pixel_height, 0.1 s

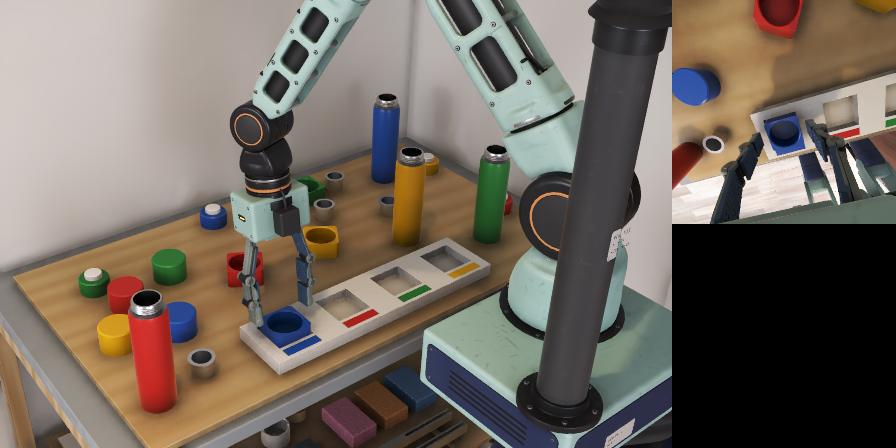R -71 783 1071, 8 99 -10, 81 0 59, 75. Base. Camera 864, 1 52 86, 100 -1 0

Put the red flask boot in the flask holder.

R272284085500511500500 B500500500
